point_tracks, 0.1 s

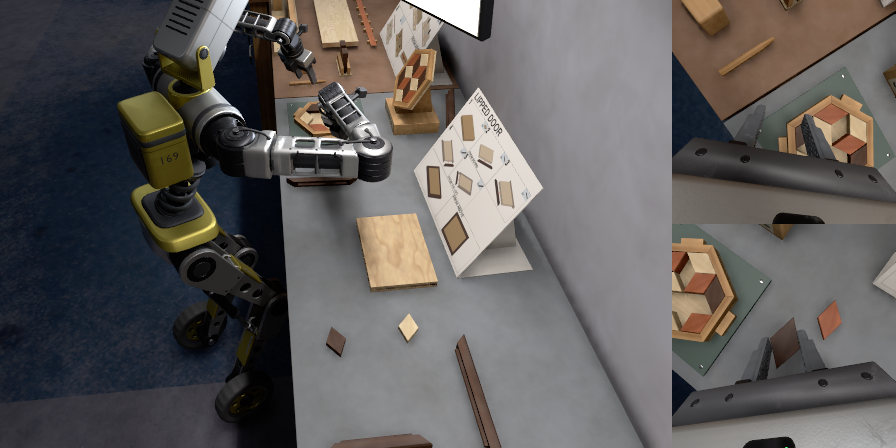R 45 -242 1675, 26 40 88, 82 39 -42, 37. L -97 -479 1900, 27 43 86, 78 43 -46, 51. Base. Camera 1897, 0 -73 -69
0: (340.2, 115.4, 1.569)
1: (342.4, 135.6, 1.687)
2: (358.9, 142.2, 1.663)
10: (293.3, 50.9, 1.796)
11: (313.7, 79.6, 1.883)
12: (297.1, 72.9, 1.916)
base: (0.000, 0.000, 0.000)

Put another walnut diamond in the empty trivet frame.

0: (331.4, 105.6, 1.605)
1: (334.0, 126.3, 1.721)
2: (349.1, 131.7, 1.701)
10: (291.5, 49.9, 1.801)
11: (312.0, 78.7, 1.887)
12: (295.8, 71.9, 1.920)
